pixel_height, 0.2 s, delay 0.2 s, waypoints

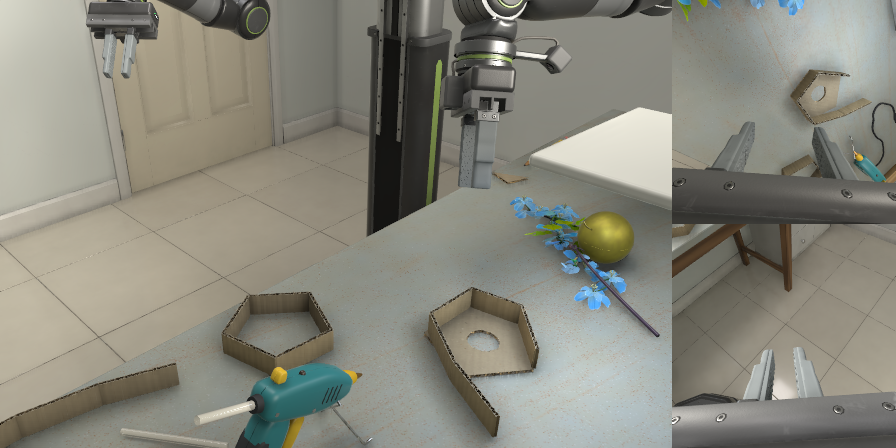R -376 294 1091, -2 71 -71, -100 0 3, 20. L 161 311 681, -7 91 -41, 1 -41 -91, 60. Camera 445, 0 48 88, 100 0 0

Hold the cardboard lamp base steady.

R116069151 L467205116518471503494
